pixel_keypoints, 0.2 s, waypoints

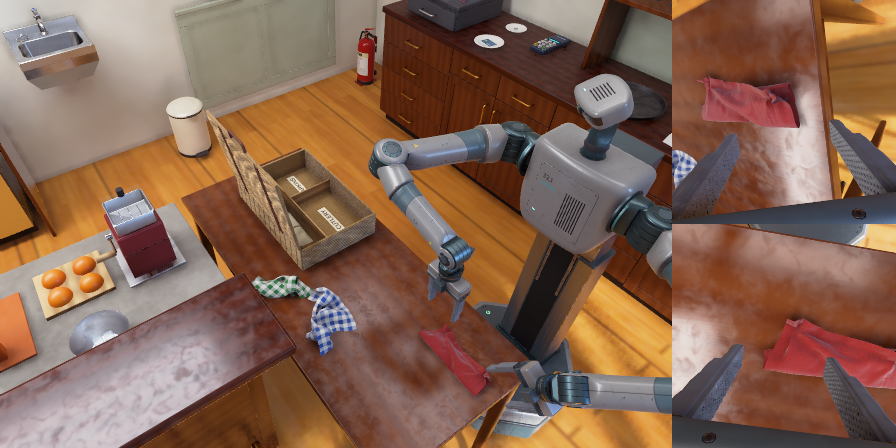R 328 253 1510, 5 68 73, 58 58 -57, 89. L 459 449 1365, -35 27 90, 46 88 -8, 99. Base. Camera 1403, -1 -70 -71

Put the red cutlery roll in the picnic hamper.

R607587494590602497617641494 L692768494667784503650723488 B500500500
